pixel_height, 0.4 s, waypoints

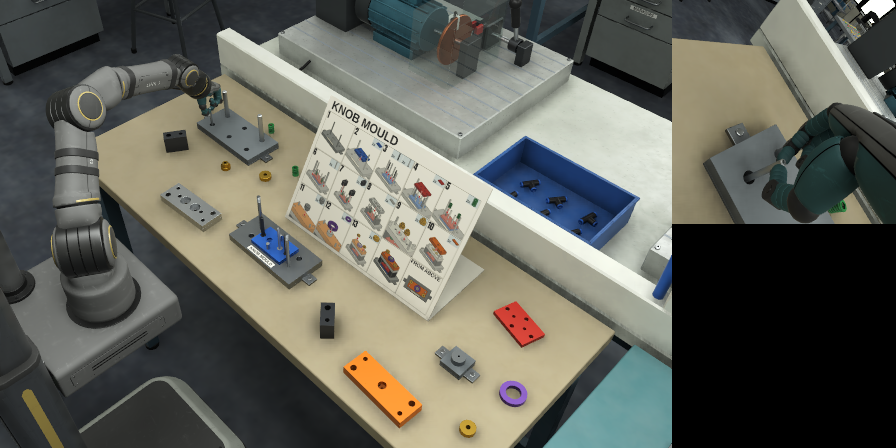R -313 1093 1474, 0 100 0, 44 0 90, 0, tips 15 30 90, 16 45 91, 6 36 58. Base. Camera 1151, 0 71 70, 100 0 0

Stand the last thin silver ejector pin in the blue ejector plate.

R210105080t500502499i500498499m500498500 B500500500
